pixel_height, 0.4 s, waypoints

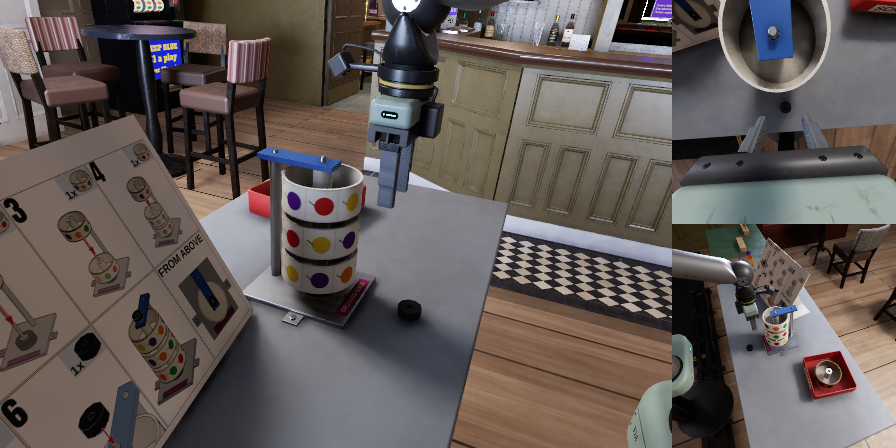R 86 221 550, -1 100 0, 40 0 92, 50. Camera 410, 2 45 89, 100 -5 0

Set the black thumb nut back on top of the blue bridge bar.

R413287052500501500500
